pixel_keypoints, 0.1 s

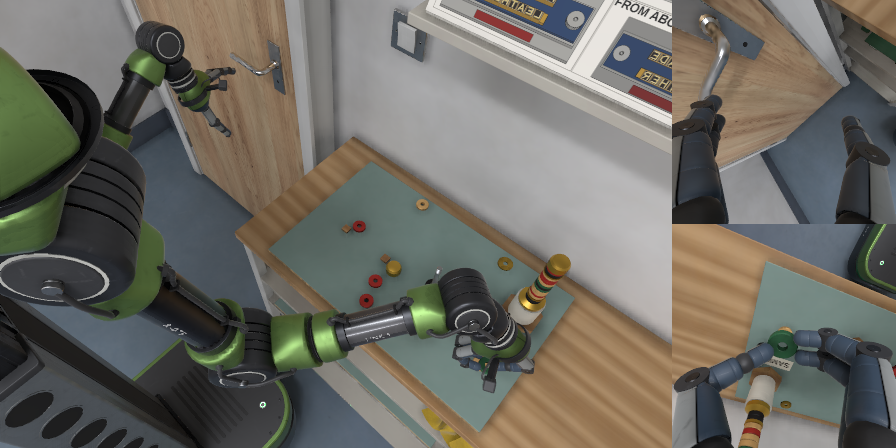R 273 255 845, 7 57 82, -95 -22 24, 20, tips 0 -19 129, 12 18 131, -12 18 131. L -268 -299 1141, 38 -3 92, -2 100 4, 126, tips 0 75 145, 12 -74 147, -12 -74 147. Base. Camera 1775, -2 -56 -83

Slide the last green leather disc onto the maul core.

R657624462650670469636664465t500510494i500492497m500492496 L358299500 B500500500
